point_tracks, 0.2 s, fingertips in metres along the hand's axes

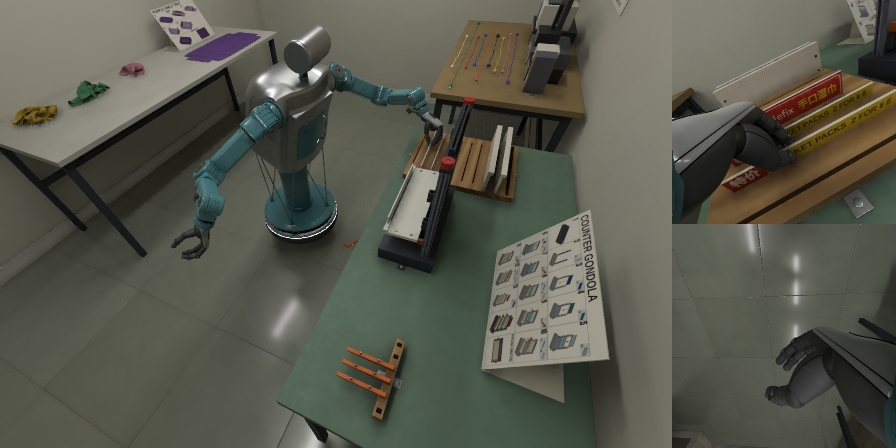R -538 89 1060, -87 48 -1, 35 64 68, 36, tips 15 21 124, 24 72 125, 6 72 125. L 447 -381 1438, -1 89 46, -90 -21 39, 0, tips 15 -39 124, 24 -54 126, 6 -54 125. Base. Camera 1600, -5 -67 -74
0: (210.0, 232.0, 1.061)
1: (173.8, 244.0, 1.041)
2: (185.0, 253.4, 1.079)
3 thumb: (0.015, 0.021, 0.124)
4 index: (0.024, 0.072, 0.125)
5 middle: (0.006, 0.072, 0.125)
10: (434.3, 115.1, 1.383)
11: (428.0, 141.7, 1.442)
12: (432.4, 142.2, 1.434)
13 thumb: (0.015, -0.039, 0.124)
14 index: (0.024, -0.054, 0.126)
15 middle: (0.006, -0.054, 0.125)
base: (0.000, 0.000, 0.000)

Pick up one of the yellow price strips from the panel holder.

0: (218.7, 229.4, 1.092)
1: (182.5, 241.3, 1.054)
2: (192.1, 251.7, 1.090)
4 index: (0.024, 0.071, 0.125)
5 middle: (0.006, 0.073, 0.125)
10: (436.8, 111.5, 1.367)
11: (428.8, 138.2, 1.428)
12: (433.1, 138.9, 1.421)
13 thumb: (0.016, -0.052, 0.120)
14 index: (0.022, -0.047, 0.123)
15 middle: (0.005, -0.049, 0.122)
